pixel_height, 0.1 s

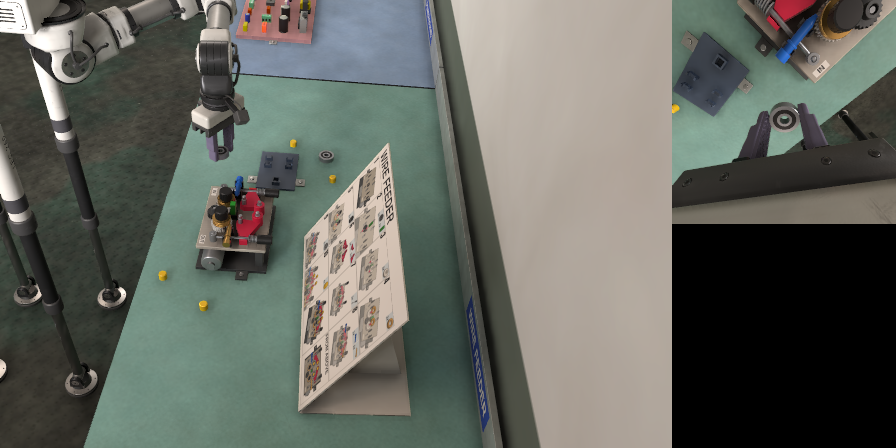R -190 896 1149, 0 100 0, -59 0 -81, 35. Base. Camera 1016, 5 69 72, 100 -7 0

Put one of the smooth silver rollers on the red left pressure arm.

R226155130500482500494
